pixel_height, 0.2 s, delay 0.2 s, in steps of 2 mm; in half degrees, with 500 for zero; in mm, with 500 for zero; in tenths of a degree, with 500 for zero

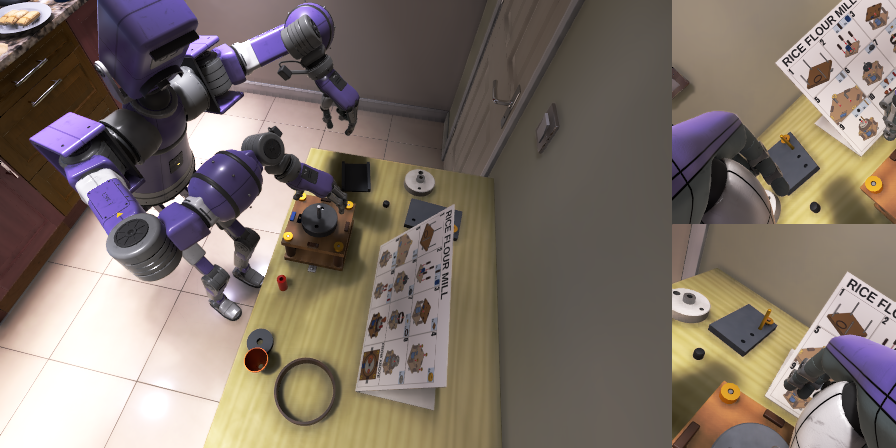R -31 730 559, 4 99 9, 99 -3 -14, 96, tips 15 -13 122, 21 103 125, 4 105 126, -13 106 122. L 16 624 706, -1 100 1, -89 -1 45, 21, tips 15 -22 124, 15 -72 125, 7 -44 74, -10 -40 66. Base. Camera 1786, 1 83 55, 100 -1 0

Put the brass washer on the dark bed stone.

R318190543500500500500t500501501i500502500m500501500r500500500 L338126581500500500501t500501500i500500500m500500500r500500500 B500500500
